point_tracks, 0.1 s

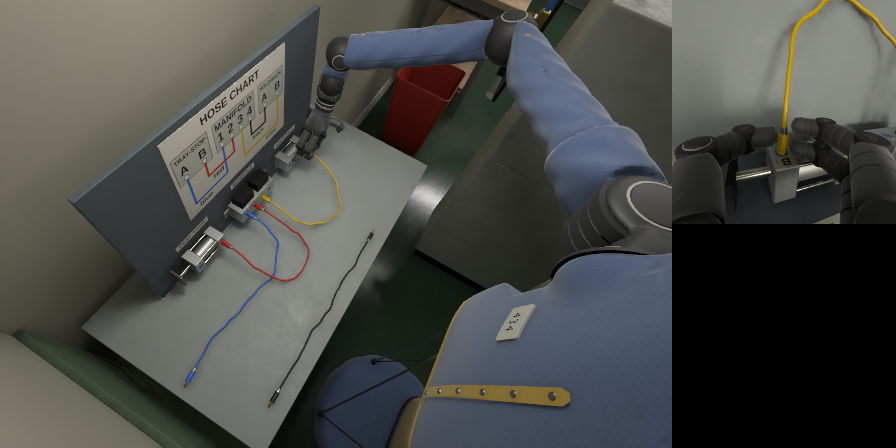R -94 -249 1213, -31 68 67, -42 53 -74, 15, tips 0 -20 158, 15 18 160, -15 18 160. Base. Camera 1011, 15 -49 -86
0: (317.9, 122.7, 1.134)
1: (310.7, 150.5, 1.226)
2: (306.0, 154.3, 1.201)
3: (0.000, -0.020, 0.158)
4: (0.015, 0.018, 0.160)
5: (-0.015, 0.018, 0.160)
base: (0.000, 0.000, 0.000)

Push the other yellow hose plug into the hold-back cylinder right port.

0: (322.2, 118.8, 1.116)
1: (315.2, 146.8, 1.213)
2: (309.2, 151.5, 1.180)
3: (0.000, -0.024, 0.159)
4: (0.015, 0.022, 0.160)
5: (-0.015, 0.023, 0.160)
